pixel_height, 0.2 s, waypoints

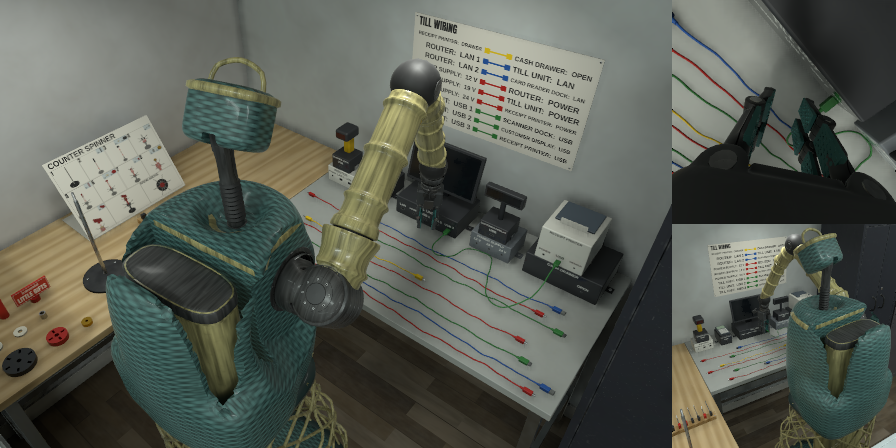R 275 1229 1441, 0 100 6, 98 1 -20, 34. Base. Camera 1314, -2 65 76, 100 3 0

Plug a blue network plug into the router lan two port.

R418217084501482500500 B500500500
